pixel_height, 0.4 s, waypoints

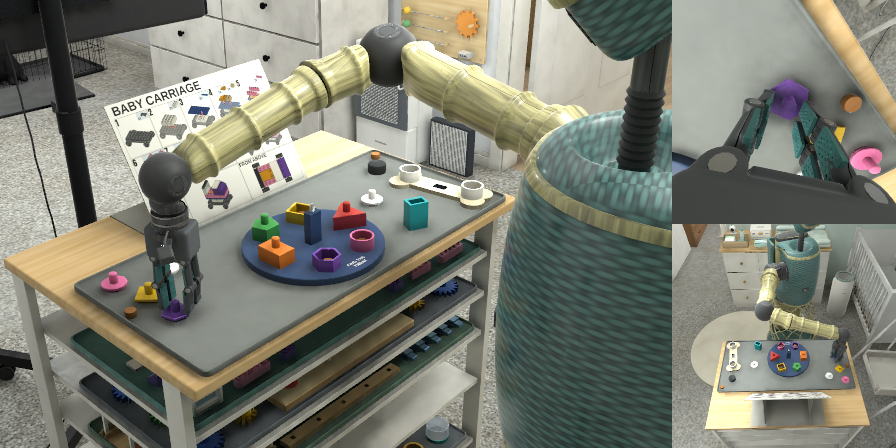R -292 832 1296, 0 100 0, -97 0 26, 36. Base. Camera 871, -1 47 88, 100 2 0

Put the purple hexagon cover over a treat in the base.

R178294040500500500464 B500500500
